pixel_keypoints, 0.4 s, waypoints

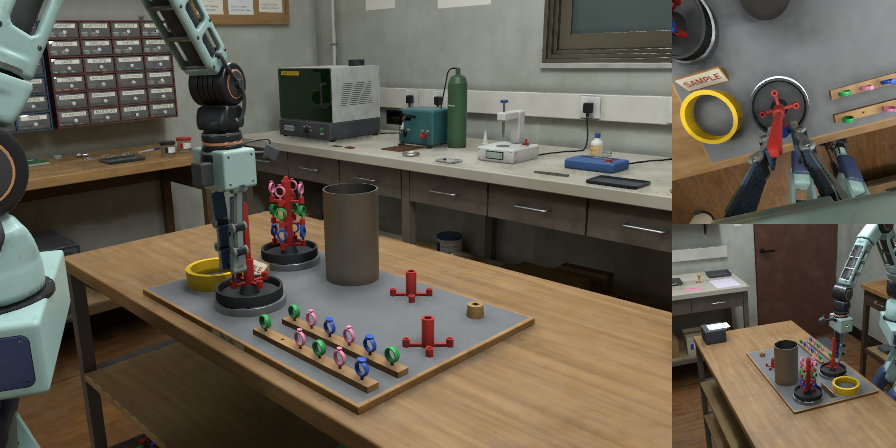R -171 56 1085, 4 97 24, 66 16 -73, 22. Base. Camera 429, -3 -97 -26

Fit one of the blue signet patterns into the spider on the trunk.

R390450502390553500402560503 B500500500
